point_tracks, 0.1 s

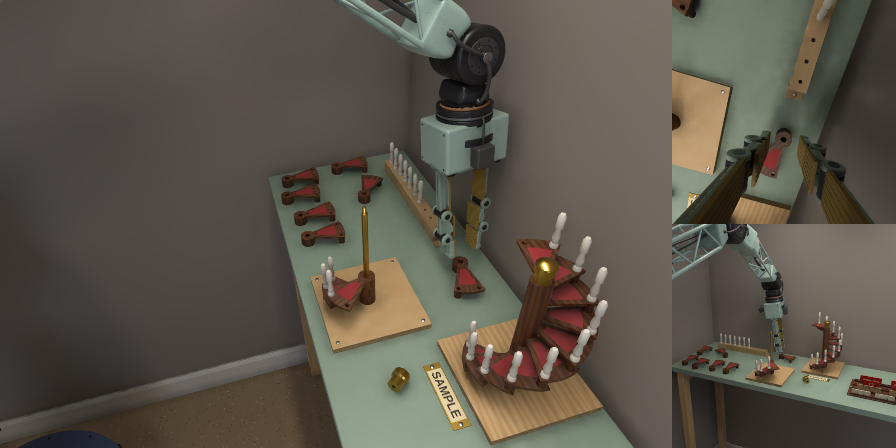R 235 29 864, 12 85 52, 92 -30 27, 44. Base. Camera 652, -7 -77 -63
0: (461.2, 181.2, 0.802)
1: (445.2, 243.4, 0.855)
2: (473.7, 233.0, 0.873)
base: (0.000, 0.000, 0.000)

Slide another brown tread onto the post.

0: (460.2, 189.0, 0.812)
1: (444.5, 250.0, 0.865)
2: (472.7, 239.6, 0.883)
